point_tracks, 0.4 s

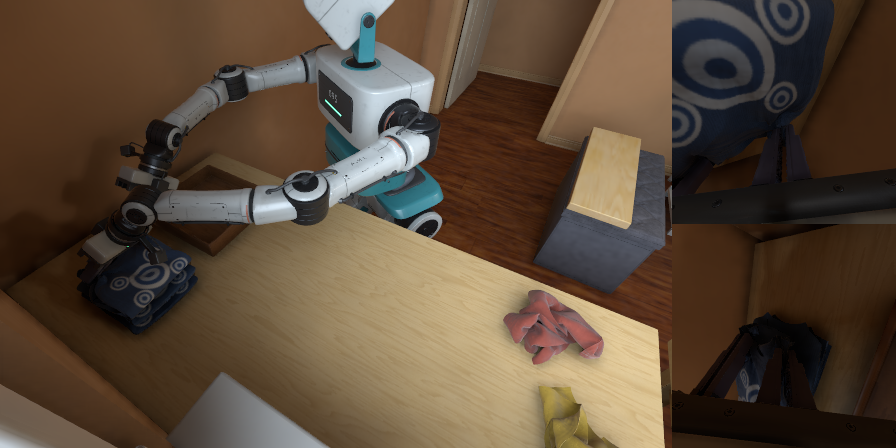R -489 35 826, -33 94 8, 35 5 94, 7. L -537 110 754, -70 56 45, -21 44 -87, 7. Base. Camera 690, 0 -70 -71
0: (145.9, 190.2, 0.817)
1: (126.1, 237.5, 0.814)
2: (136.3, 237.6, 0.839)
10: (112.4, 244.1, 0.701)
11: (84.8, 276.7, 0.743)
12: (94.9, 269.8, 0.766)
base: (0.000, 0.000, 0.000)

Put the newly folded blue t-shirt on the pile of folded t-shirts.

0: (145.9, 191.5, 0.829)
1: (127.2, 238.1, 0.828)
2: (136.1, 238.1, 0.850)
10: (114.2, 245.3, 0.713)
11: (86.5, 277.0, 0.755)
12: (96.6, 270.0, 0.779)
